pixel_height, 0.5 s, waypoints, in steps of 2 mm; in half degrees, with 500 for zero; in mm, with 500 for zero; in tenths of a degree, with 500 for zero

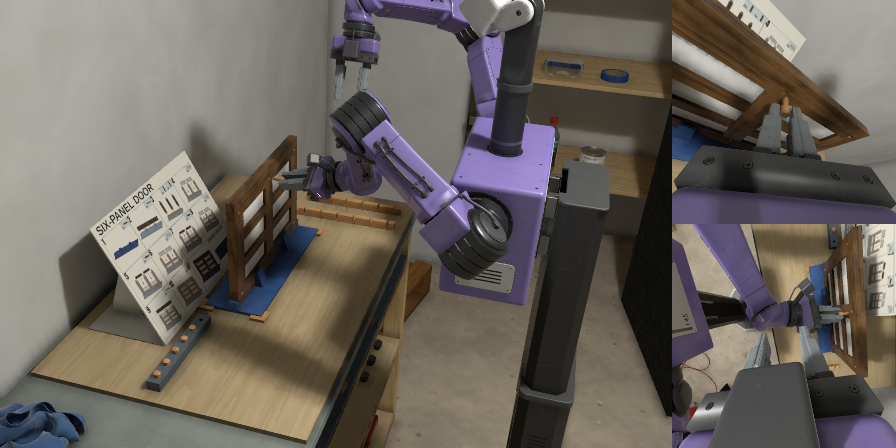R 46 579 1590, -10 94 -32, -96 0 29, 40. L -91 810 1633, -83 32 46, 26 -50 83, 14. Base. Camera 1924, 1 49 87, 100 -3 0

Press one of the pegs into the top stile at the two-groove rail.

R348095673500500500500 L281179557500499501486 B500500500
